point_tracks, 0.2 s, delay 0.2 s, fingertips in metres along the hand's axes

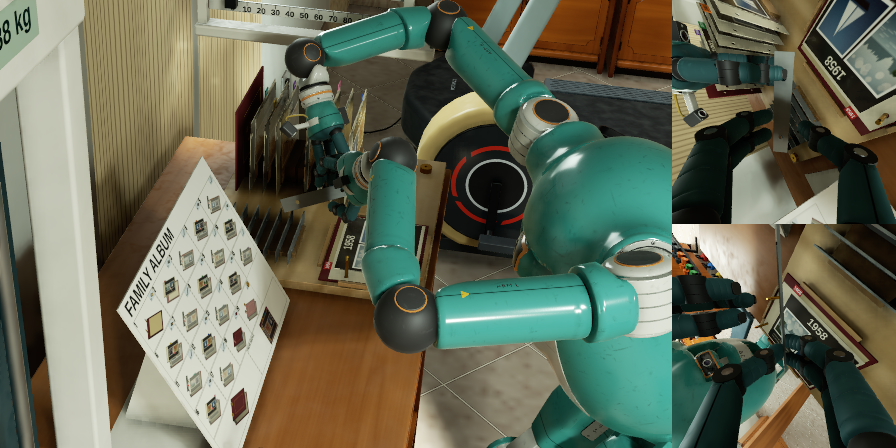R 12 -72 1933, 29 96 -6, -41 18 89, 0, tips 0 -7 145, 12 7 146, -12 6 146. L -10 -54 1866, -42 19 89, 29 95 -6, 27, tips 0 24 144, 12 -21 145, -12 -21 145. Base. Camera 1104, 5 -85 -53
0: (322.3, 118.0, 1.940)
1: (344.1, 181.0, 1.924)
2: (339.4, 183.4, 1.942)
3 thumb: (0.000, -0.007, 0.145)
4 index: (0.012, 0.007, 0.146)
5 middle: (-0.012, 0.006, 0.146)
10: (359.6, 175.9, 1.760)
11: (333.1, 204.8, 1.865)
12: (325.0, 178.4, 1.868)
13 thumb: (0.000, 0.024, 0.144)
14 index: (0.012, -0.021, 0.145)
15 middle: (-0.012, -0.021, 0.145)
base: (0.000, 0.000, 0.000)

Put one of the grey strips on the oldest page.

0: (322.2, 118.2, 1.941)
1: (344.1, 181.2, 1.924)
2: (339.2, 183.7, 1.942)
3 thumb: (0.000, 0.013, 0.133)
4 index: (0.012, -0.009, 0.138)
5 middle: (-0.012, -0.011, 0.138)
10: (358.7, 176.3, 1.760)
11: (332.5, 206.3, 1.866)
12: (323.6, 176.0, 1.869)
13 thumb: (0.000, 0.027, 0.145)
14 index: (0.012, -0.025, 0.147)
15 middle: (-0.012, -0.025, 0.147)
